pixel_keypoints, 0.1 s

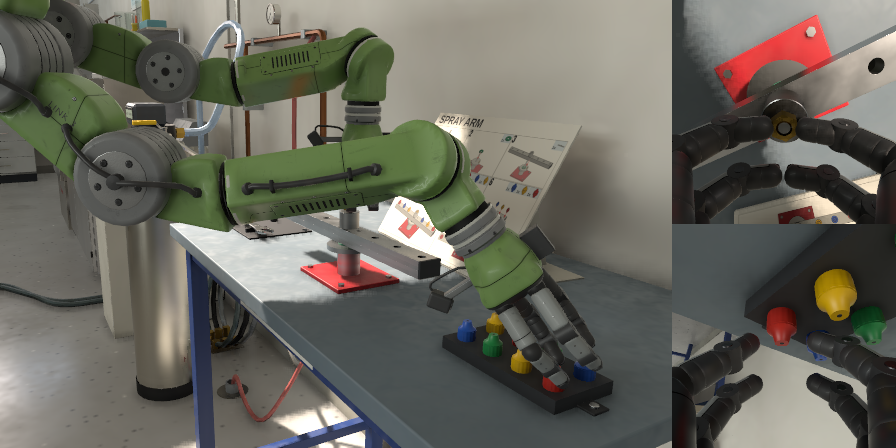R 245 137 615, 61 79 1, 28 -22 94, 35, tips 18 -25 146, 18 25 146, -18 26 147, -18 -26 147. L 42 -21 1001, -1 97 23, -4 -23 97, 13, tips 18 15 131, 18 -15 131, -18 -9 128, -18 9 128. Base. Camera 328, 1 -97 -23

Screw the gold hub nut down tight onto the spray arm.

R663558500t500500500i500500500m500500500r500500500 L524377493526481485520485500t500498499i500504499m500498502r500501501 B500500500
